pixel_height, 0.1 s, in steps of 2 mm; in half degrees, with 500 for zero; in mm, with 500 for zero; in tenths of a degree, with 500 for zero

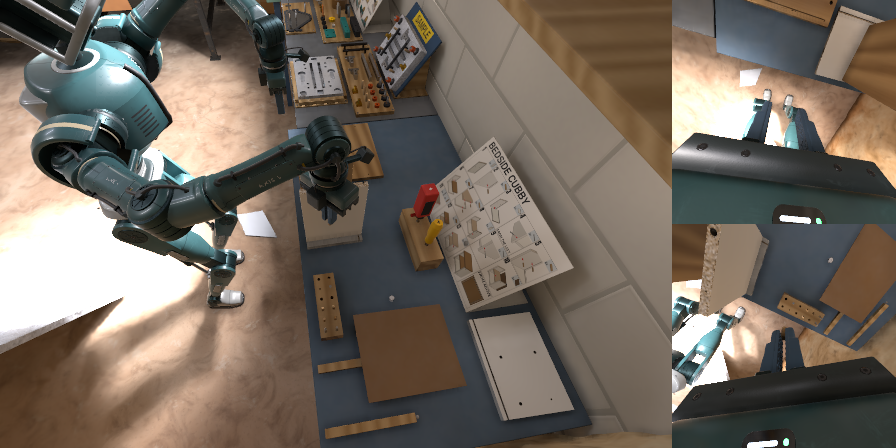R -10 555 369, 0 100 -2, 75 -1 -66, 6. L -162 600 798, -1 100 1, 18 1 -98, 34. Base. Camera 1712, 1 85 53, 100 -1 0

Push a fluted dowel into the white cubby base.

R336195579500500500494 L280104556 B500500500
